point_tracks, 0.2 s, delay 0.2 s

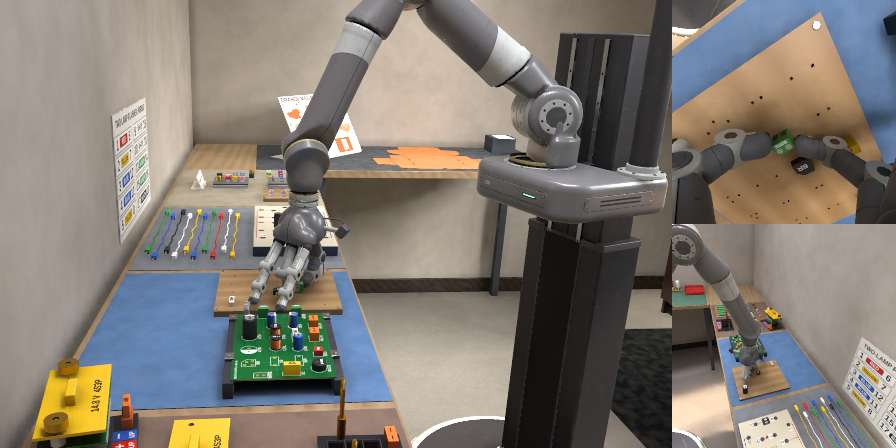R -75 133 1314, -6 97 24, -47 19 -86, 20, tips 0 -24 157, 30 119 162, 0 20 159, -30 120 161. Base. Camera 518, 3 -96 -29
0: (301.1, 231.4, 1.284)
1: (303.6, 284.6, 1.331)
2: (293.6, 290.0, 1.297)
3: (0.000, -0.024, 0.157)
4: (0.030, 0.119, 0.162)
5: (0.000, 0.020, 0.159)
6: (-0.030, 0.120, 0.161)
base: (0.000, 0.000, 0.000)

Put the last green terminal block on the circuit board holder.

0: (300.9, 211.3, 1.263)
1: (303.0, 266.4, 1.308)
2: (293.4, 270.7, 1.277)
3: (0.000, -0.022, 0.157)
4: (0.030, 0.111, 0.167)
5: (0.000, 0.018, 0.160)
6: (-0.030, 0.111, 0.167)
